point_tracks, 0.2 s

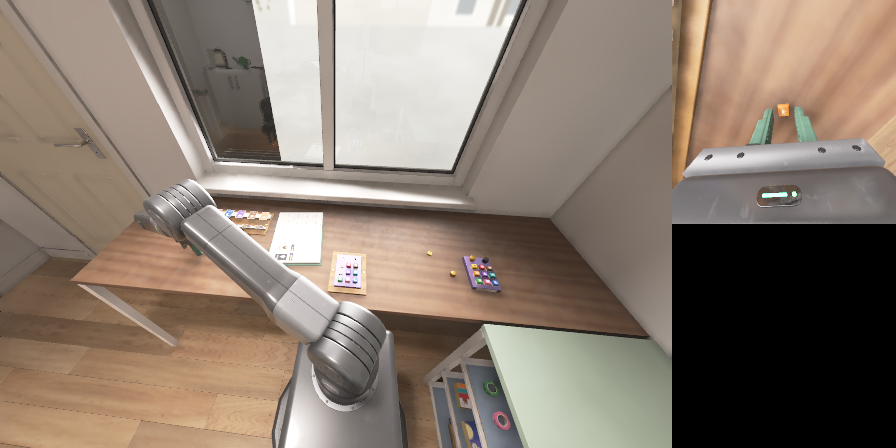R -558 103 910, 0 72 70, 44 63 -65, 30. Base. Camera 739, 0 -72 -70
0: (183.8, 227.5, 0.826)
1: (197.4, 244.1, 0.926)
2: (197.9, 252.7, 0.893)
base: (0.000, 0.000, 0.000)

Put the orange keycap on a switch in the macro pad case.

0: (185.1, 229.6, 0.833)
1: (198.5, 245.8, 0.933)
2: (199.0, 254.4, 0.901)
